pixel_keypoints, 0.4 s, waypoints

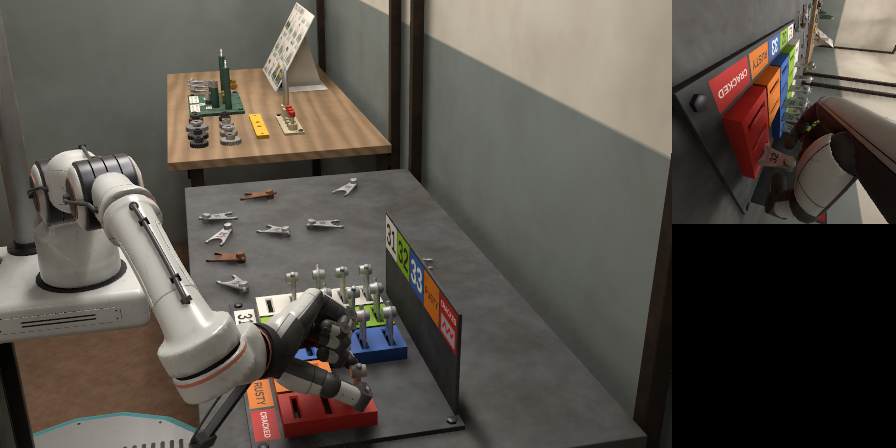R 37 207 1069, 84 39 38, -21 -41 89, 26, tips 23 33 156, 24 97 156, 9 62 96, -14 59 84, -31 57 77. Base. Camera 665, -2 -92 -38

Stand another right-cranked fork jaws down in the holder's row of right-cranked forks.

R399635488483693485479654485t500498499i499504500m500500508r500499509l501499507 B500500500
